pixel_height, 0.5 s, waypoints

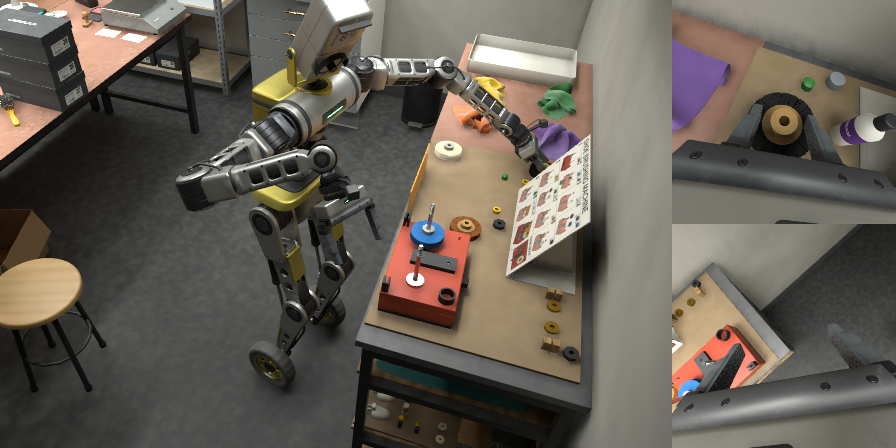R 77 879 895, 38 82 -43, -75 0 -66, 110. L 764 1183 1631, 73 67 -17, -23 0 -97, 56. Base. Camera 1232, 2 67 74, 100 -3 0

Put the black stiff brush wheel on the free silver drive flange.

R357245353 L544164049500500500458 B500500500
